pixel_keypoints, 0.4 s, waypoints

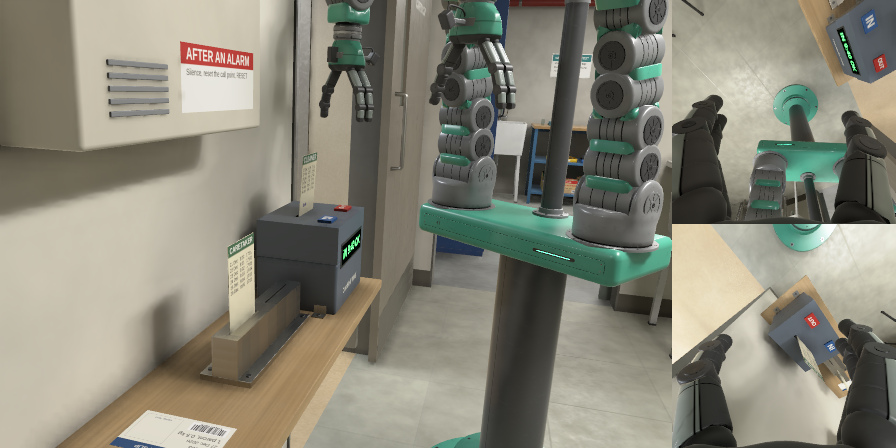R 16 -240 1202, -5 97 23, 61 21 -76, 118, tips 0 -68 146, 12 67 147, -12 67 147. L 220 -210 930, -4 97 24, -60 -21 77, 126, tips 0 75 145, 12 -74 147, -12 -74 147. Camera 1165, 4 -97 -24

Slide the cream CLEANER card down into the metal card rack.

R509252491484334475519343500t500512500i500482500m500482500 L637197500
